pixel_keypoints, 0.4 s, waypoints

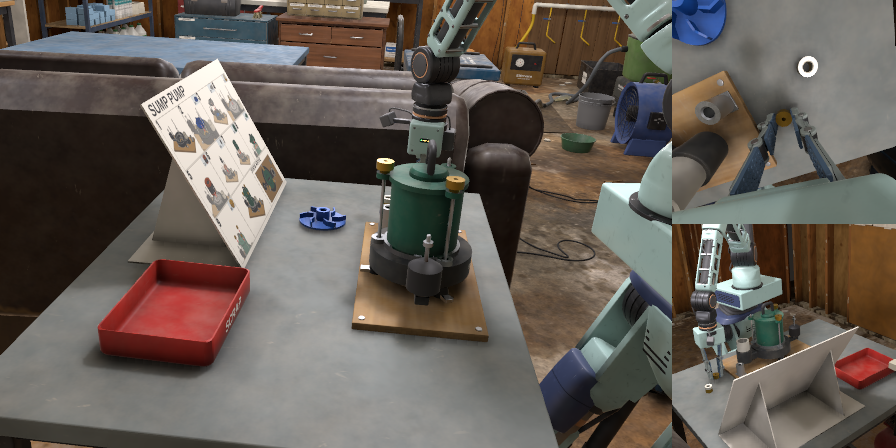R 163 -30 1248, -5 91 41, 22 -39 89, 26. Base. Camera 481, 5 -91 -40

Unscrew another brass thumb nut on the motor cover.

R588390500580485494582468506 B500500500
